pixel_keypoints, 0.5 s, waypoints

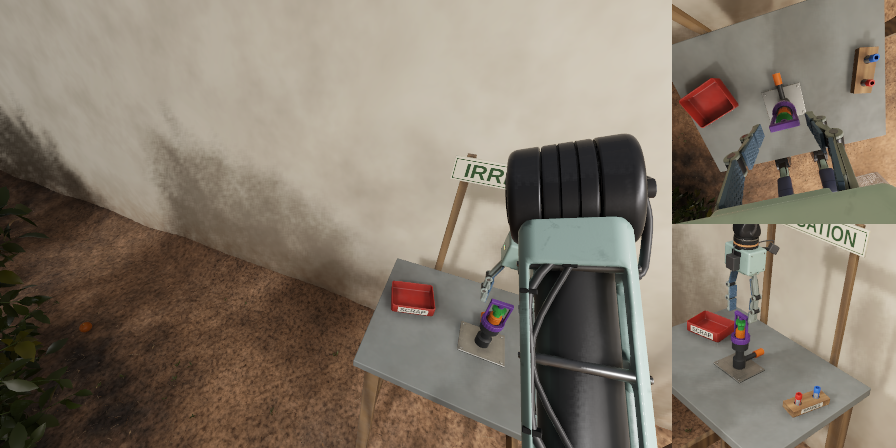R 411 184 716, 0 80 61, 91 26 -33, 74. Base. Camera 1555, 0 -79 -61

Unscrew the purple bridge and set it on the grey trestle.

R681568518644609516684628517
